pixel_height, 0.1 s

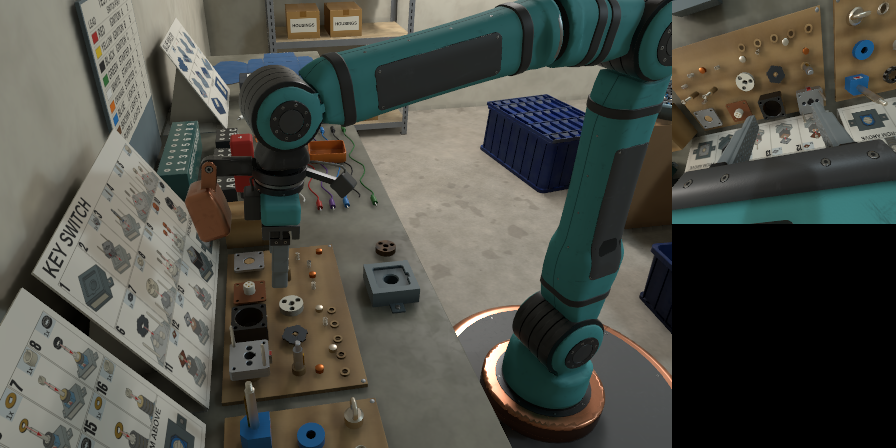R -86 431 578, -8 100 -1, 15 0 -99, 70. Camera 596, -1 54 84, 100 1 0

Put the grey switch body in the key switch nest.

R251294141497500516501
